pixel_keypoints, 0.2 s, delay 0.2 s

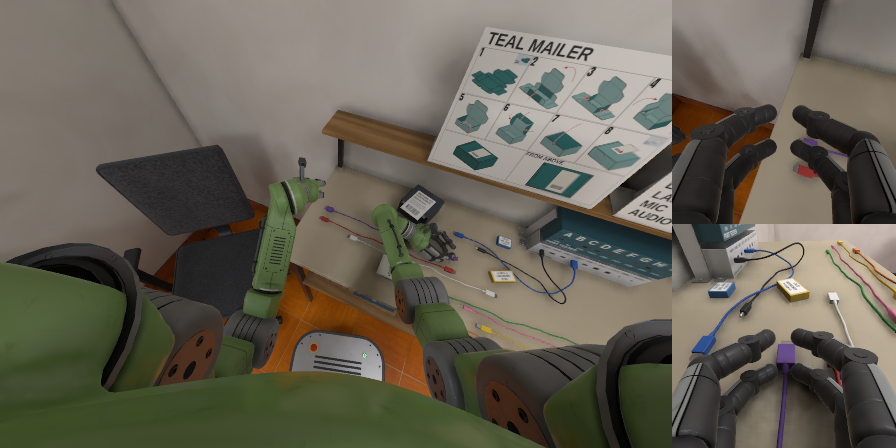R 383 95 770, 88 46 12, -36 80 -48, 13, tips 18 -15 146, 18 14 146, -18 14 146, -18 -14 146. L -83 -126 748, 12 -28 95, 99 12 -8, 13, tips 18 15 146, 18 -14 147, -18 -14 147, -18 14 147. Base. Camera 733, 0 -52 -85

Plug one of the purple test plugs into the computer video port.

R581516501610536498609544504t500504500i500496500m500496500r500505500 L465449500478443501471441499t500500501i500500500m500500500r500500500 B500500500
